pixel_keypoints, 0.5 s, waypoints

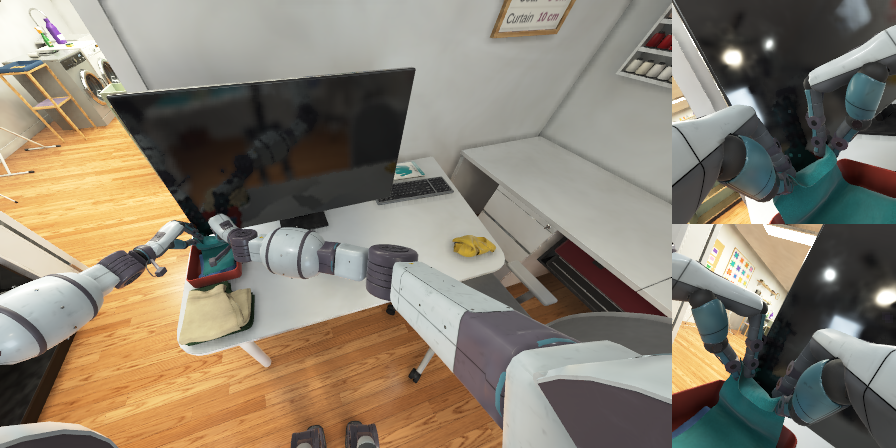R -451 41 876, -44 30 84, -50 -87 5, 0, tips 19 50 154, 31 66 156, 6 58 152. L -535 53 863, 21 17 96, -9 98 -15, 0, tips 19 -48 154, 30 -61 154, 6 -63 155. Base. Head -5 48. Camera 1073, 0 -67 -74

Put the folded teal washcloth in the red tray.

R385502502386523498383516500t507537483i497471487m500492496 L334515503361531496363519502t508461482i498523489m501513493 B500500500
